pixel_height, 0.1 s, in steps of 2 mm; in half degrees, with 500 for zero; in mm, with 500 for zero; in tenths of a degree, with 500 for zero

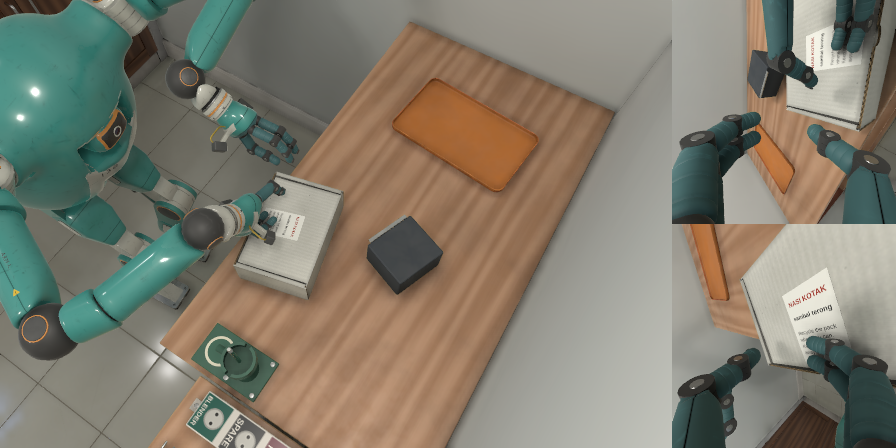R -145 989 519, 40 72 57, -44 69 -57, 49, tips 0 -34 146, 12 32 146, -12 33 147. L -123 915 594, 71 63 -32, -57 78 26, 50, tips 0 34 145, 12 -33 147, -12 -33 147. Base. Camera 1904, -1 90 43, 100 1 0

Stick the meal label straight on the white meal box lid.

R272203461500500500501t500500500i500502500m500501500 L280155495500500500501t500500500i500500500m500500500 B500500500
